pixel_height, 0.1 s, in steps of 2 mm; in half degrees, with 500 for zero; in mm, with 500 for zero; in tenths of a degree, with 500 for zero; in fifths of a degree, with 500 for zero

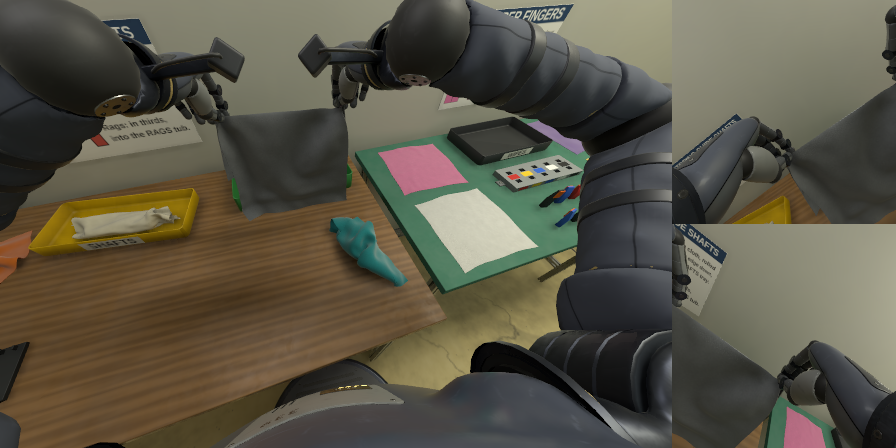R 8 190 429, -17 90 39, -28 -42 86, 0, tips 16 54 119, 17 59 127, 4 50 124, -13 48 122, -27 50 109. L -202 189 377, -3 91 42, 16 42 -89, 0, tips 19 -50 120, 26 -59 127, 4 -48 122, -13 -49 121, -27 -51 109. Base. Head -12 52. Camera 1358, 0 79 62, 100 0 0

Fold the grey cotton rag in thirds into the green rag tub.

R339104583500500500500t503517490i502477490m500495497r500500500l500500500 L217117584500500500500t500481489i494522491m501502499r500500500l500500500 E500499
